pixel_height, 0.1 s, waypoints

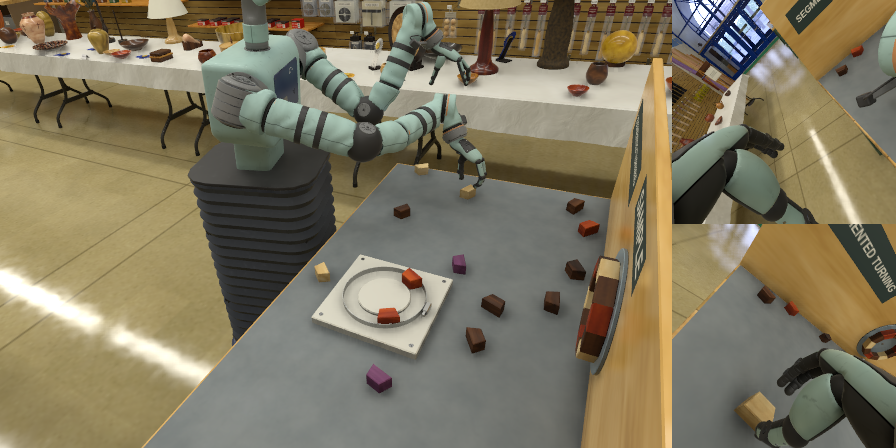R 314 623 1093, -1 100 -1, 58 0 -81, 42, tips 13 12 104, 17 67 105, 3 66 105. L 299 438 1355, 0 100 0, -97 0 24, 81, tips 13 10 103, 18 -89 104, 3 -90 105. Base. Camera 676, -4 56 83, 100 8 0

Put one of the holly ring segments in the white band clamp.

R469179050501500499499t500500500i500499500m500500500 L448081238500500500500 B500501500
